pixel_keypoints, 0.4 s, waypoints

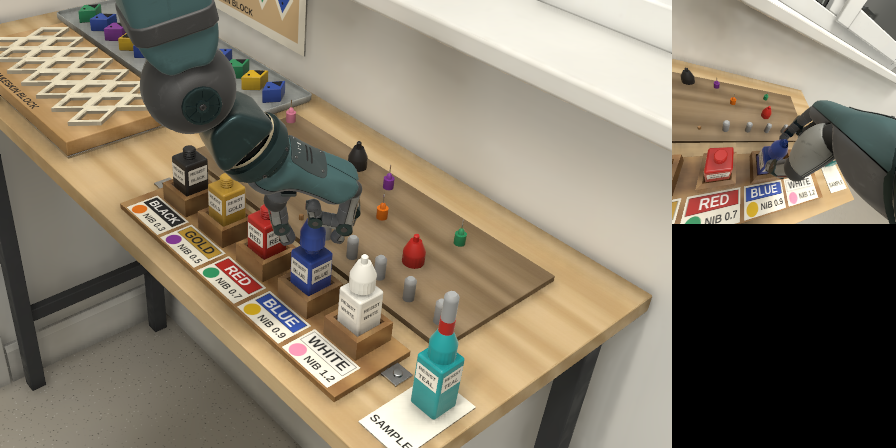R -23 9 864, -8 64 76, 99 -1 12, 21, tips 15 22 124, 15 73 126, 7 44 68. Camera 606, 6 -81 -58

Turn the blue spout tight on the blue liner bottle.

R515361542477502519511500526t500500500i500500500m500499505
